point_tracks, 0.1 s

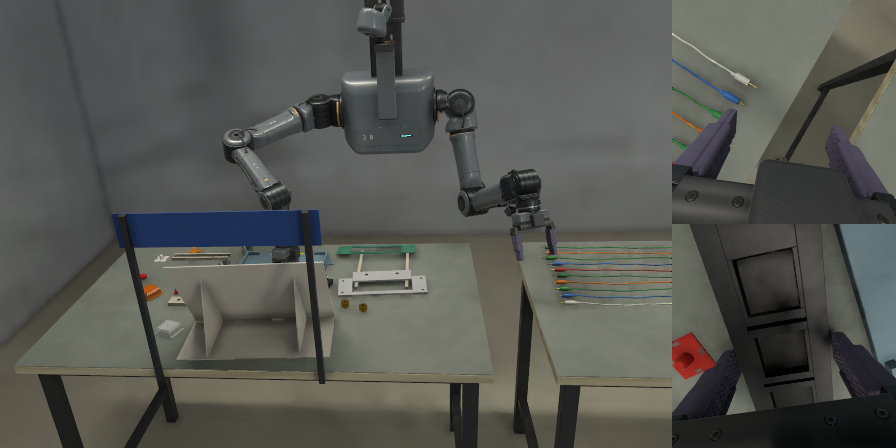R -156 177 1943, 7 91 41, 38 -40 83, 94. L 577 85 1705, 16 99 -1, -97 16 -18, 94. Base. Camera 958, -7 -91 -40
0: (283.5, 244.1, 1.893)
1: (279.4, 285.4, 1.895)
2: (295.1, 268.7, 1.990)
10: (528.6, 211.4, 1.706)
11: (517.4, 255.9, 1.695)
12: (553.5, 249.2, 1.715)
base: (0.000, 0.000, 0.000)

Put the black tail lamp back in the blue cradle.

0: (283.7, 246.6, 1.897)
1: (279.6, 287.8, 1.899)
2: (295.3, 271.2, 1.993)
10: (528.6, 211.3, 1.706)
11: (517.4, 255.7, 1.694)
12: (553.5, 249.1, 1.715)
